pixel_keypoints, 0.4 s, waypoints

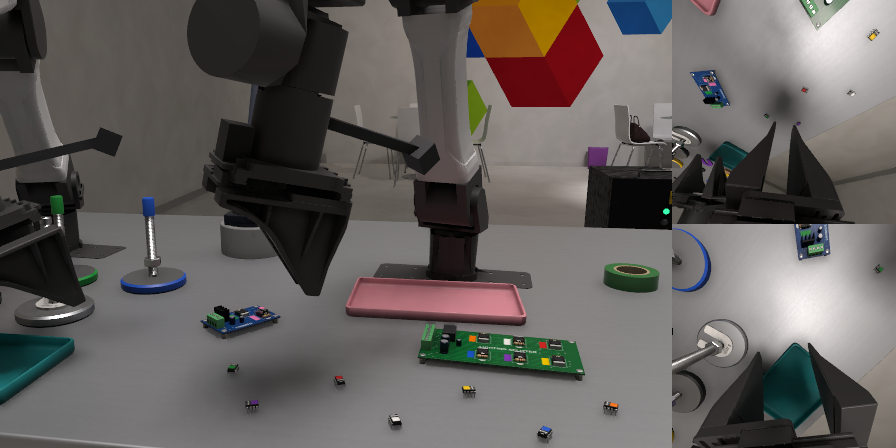R -258 59 581, 24 90 35, 67 10 -73, 60. L -22 43 505, -22 95 20, 38 28 -88, 21. Camera 243, -1 -98 -22

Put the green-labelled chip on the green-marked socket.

R170426497213591499241614497 L452444515405657521415628526
